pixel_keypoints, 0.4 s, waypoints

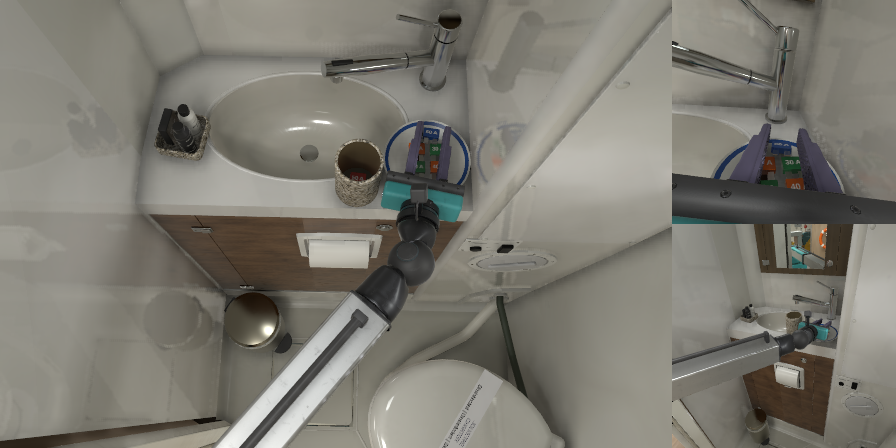R 173 -163 1041, 21 -83 51, 98 21 -7, 38. Camera 999, 0 -29 -96

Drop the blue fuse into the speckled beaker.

R584445512577361511609370511
